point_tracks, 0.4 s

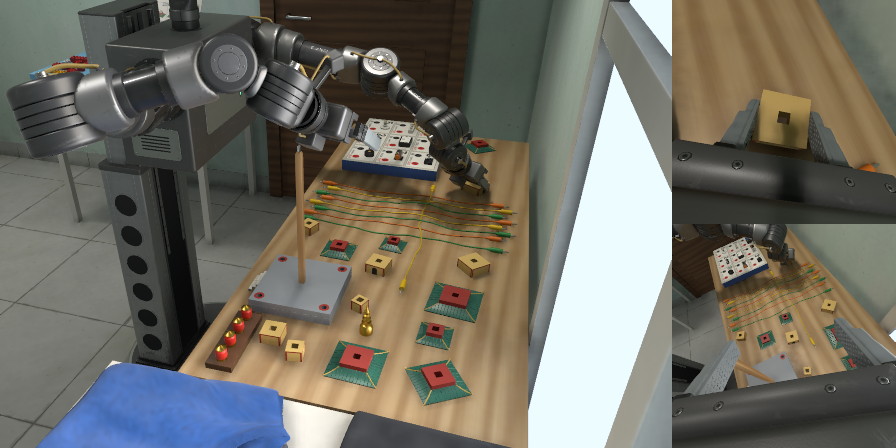R 11 -148 993, 42 14 90, 86 27 -44, 110. L 390 -116 1655, 52 32 79, 70 37 -61, 55. Base. Camera 762, 1 -86 -51
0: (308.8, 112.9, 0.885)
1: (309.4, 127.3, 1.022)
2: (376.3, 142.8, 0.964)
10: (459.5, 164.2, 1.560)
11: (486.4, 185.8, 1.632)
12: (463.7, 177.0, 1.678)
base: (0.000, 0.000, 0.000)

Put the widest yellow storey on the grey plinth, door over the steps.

10: (460.2, 159.5, 1.553)
11: (485.7, 180.8, 1.627)
12: (466.0, 173.2, 1.667)
base: (0.000, 0.000, -0.001)
